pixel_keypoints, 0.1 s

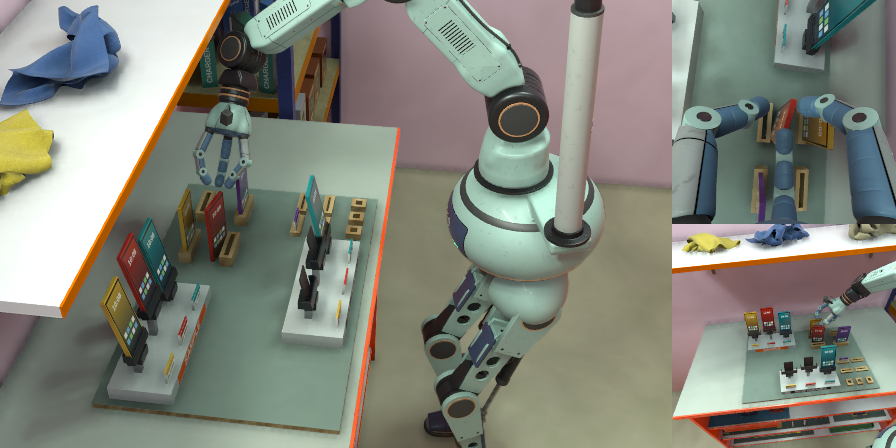R -229 -87 1728, -18 98 1, -88 -17 44, 31, tips 0 -24 146, 20 12 147, -20 12 146. Base. Camera 1231, 0 -77 -63

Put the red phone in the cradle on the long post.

R391353513386443512366437507t500500500i500500499m500500500
